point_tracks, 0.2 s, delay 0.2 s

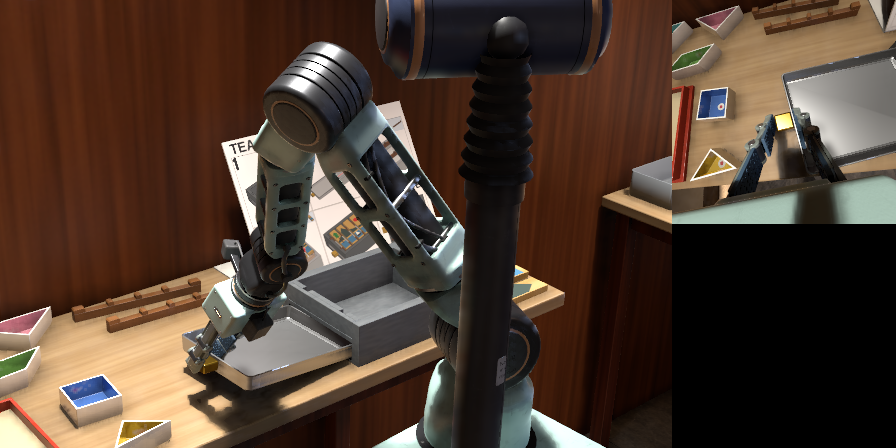R -193 197 1692, -42 57 71, 73 -26 64, 32. Base. Camera 943, 1 -91 -40
0: (235.4, 312.7, 1.607)
1: (193.5, 359.5, 1.675)
2: (221.0, 348.1, 1.708)
base: (0.000, 0.000, 0.000)

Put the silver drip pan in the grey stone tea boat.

0: (235.6, 315.1, 1.610)
1: (203.7, 357.1, 1.691)
2: (214.3, 352.5, 1.703)
